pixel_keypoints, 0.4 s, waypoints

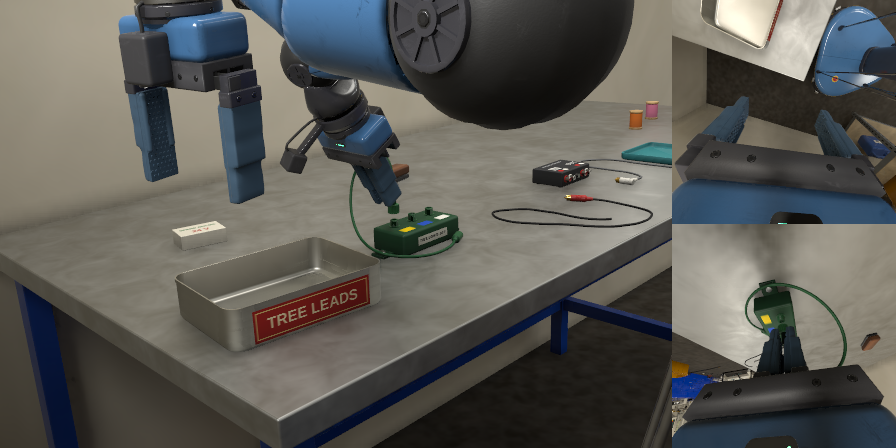R 67 -43 1002, 43 69 59, -66 -21 72, 9. L -108 -40 590, 6 93 37, 76 19 -62, 94. Base. Camera 340, -6 -95 -29

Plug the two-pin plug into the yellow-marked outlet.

R512362502556465503543460500 L345192500 B500500500
